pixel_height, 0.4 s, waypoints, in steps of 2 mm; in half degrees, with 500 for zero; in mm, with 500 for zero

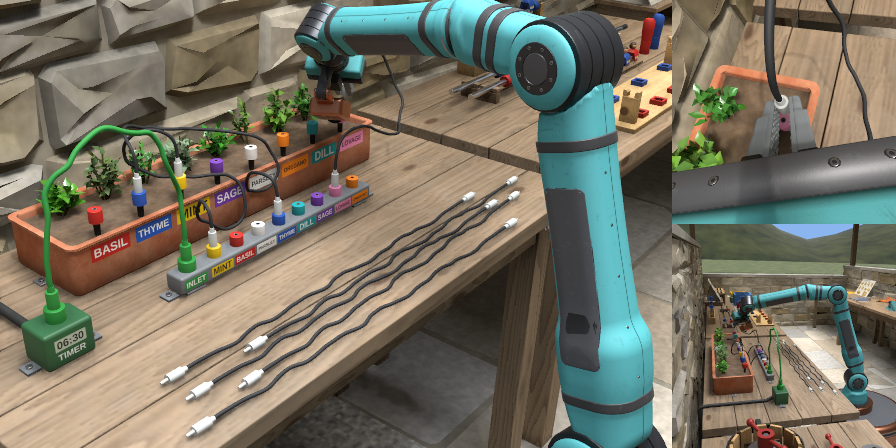R 21 552 1674, 19 70 69, 97 0 -26, 12. Camera 1527, 0 46 89, 100 -1 0

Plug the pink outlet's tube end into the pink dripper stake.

R338096479501500501488
